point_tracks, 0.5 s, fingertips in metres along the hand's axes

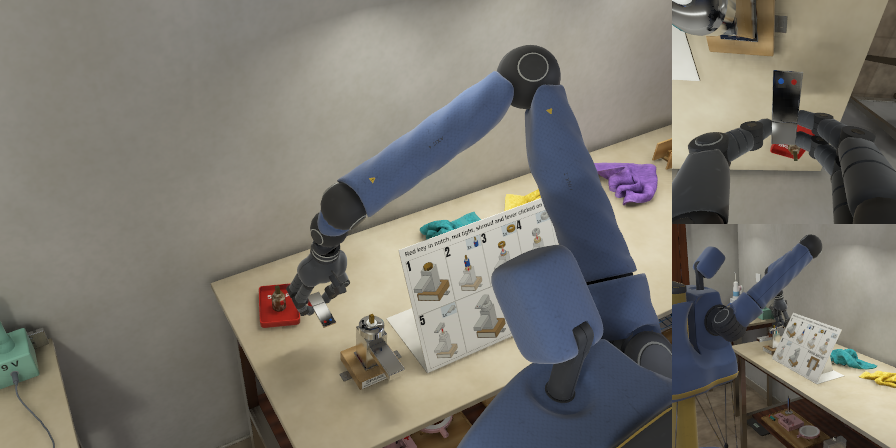R -44 174 1617, -12 63 77, -89 27 -36, 25, tips 0 -24 175, 15 23 178, -15 23 177. Camera 1316, -2 -77 -64
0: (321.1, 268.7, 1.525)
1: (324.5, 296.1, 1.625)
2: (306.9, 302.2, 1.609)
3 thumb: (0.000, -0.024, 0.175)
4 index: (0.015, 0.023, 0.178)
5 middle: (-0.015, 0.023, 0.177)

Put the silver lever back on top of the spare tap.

0: (361.0, 250.3, 1.439)
1: (364.1, 289.3, 1.523)
2: (351.7, 293.5, 1.512)
3 thumb: (0.000, 0.011, 0.157)
4 index: (0.015, -0.007, 0.165)
5 middle: (-0.015, -0.006, 0.165)
